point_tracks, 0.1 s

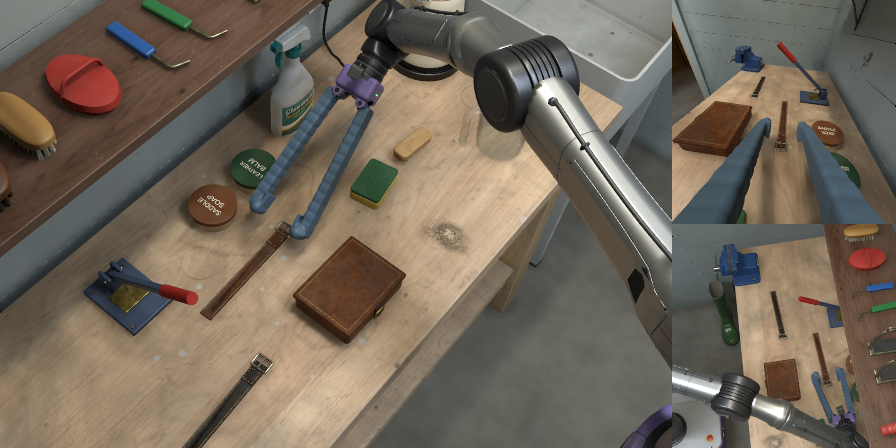R -104 -18 1709, -52 85 7, -80 -52 30, 69. Camera 1478, 5 -56 -83
0: (313.1, 159.7, 1.700)
1: (298.9, 225.9, 1.695)
2: (262.0, 201.8, 1.722)

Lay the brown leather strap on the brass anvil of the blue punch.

0: (307.8, 170.1, 1.705)
1: (288.9, 232.9, 1.703)
2: (262.2, 215.7, 1.722)
